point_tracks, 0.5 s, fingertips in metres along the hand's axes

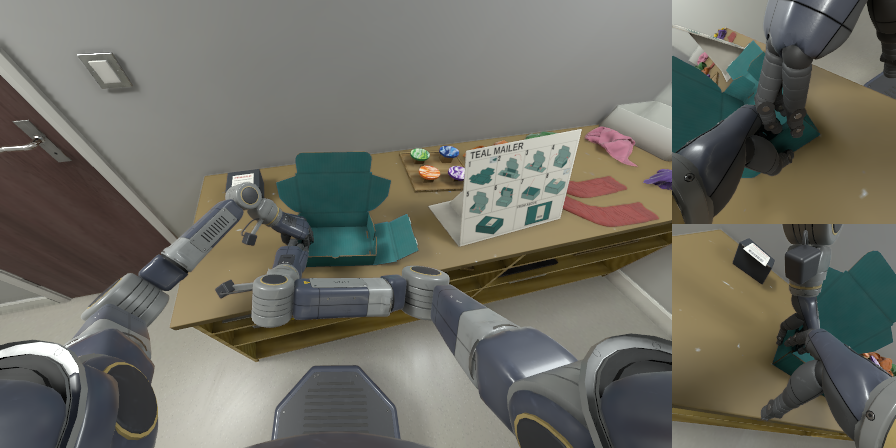R -124 128 608, -1 49 87, -3 -87 49, 96, tips 15 -13 123, 21 106 124, 4 126 120, -13 107 122, -28 104 102. L -116 76 706, -1 63 78, -100 -1 0, 5, tips 15 -36 123, 21 -56 124, 4 -57 123, -12 -59 120, -27 -59 109. Base. Head -1 51. Camera 1417, 0 -63 -77
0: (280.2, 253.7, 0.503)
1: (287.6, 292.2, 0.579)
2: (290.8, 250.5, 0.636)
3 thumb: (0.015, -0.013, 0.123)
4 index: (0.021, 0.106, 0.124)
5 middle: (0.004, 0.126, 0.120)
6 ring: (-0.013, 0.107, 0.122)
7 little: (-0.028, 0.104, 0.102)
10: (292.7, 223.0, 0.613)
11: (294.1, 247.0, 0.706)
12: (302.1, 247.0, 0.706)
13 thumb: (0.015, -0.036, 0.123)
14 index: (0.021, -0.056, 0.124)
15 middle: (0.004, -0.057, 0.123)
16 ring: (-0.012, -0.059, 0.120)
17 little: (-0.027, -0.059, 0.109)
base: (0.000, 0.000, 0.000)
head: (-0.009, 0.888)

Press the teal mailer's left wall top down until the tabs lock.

0: (283.2, 254.0, 0.524)
1: (289.4, 295.6, 0.587)
2: (292.9, 256.0, 0.656)
3 thumb: (0.015, -0.012, 0.123)
4 index: (0.021, 0.106, 0.125)
5 middle: (0.005, 0.078, 0.126)
6 ring: (-0.013, 0.107, 0.121)
7 little: (-0.028, 0.105, 0.102)
10: (293.8, 223.4, 0.617)
11: (295.9, 247.3, 0.710)
12: (302.2, 247.4, 0.710)
13 thumb: (0.017, -0.050, 0.118)
14 index: (0.021, -0.051, 0.122)
15 middle: (0.004, -0.056, 0.123)
